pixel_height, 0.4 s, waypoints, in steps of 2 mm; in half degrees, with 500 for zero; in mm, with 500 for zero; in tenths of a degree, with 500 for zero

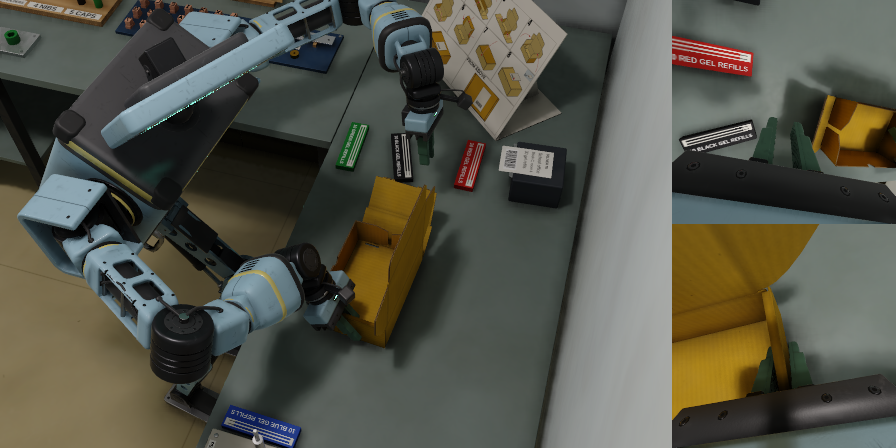R -21 1401 795, 52 82 -23, -40 0 -92, 15. L 137 1288 1154, 7 97 -25, -38 -21 -90, 20. Base. Camera 2229, -4 80 60, 100 4 0

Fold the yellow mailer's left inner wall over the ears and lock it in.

R356329414 L422169449499500509541 B500500500
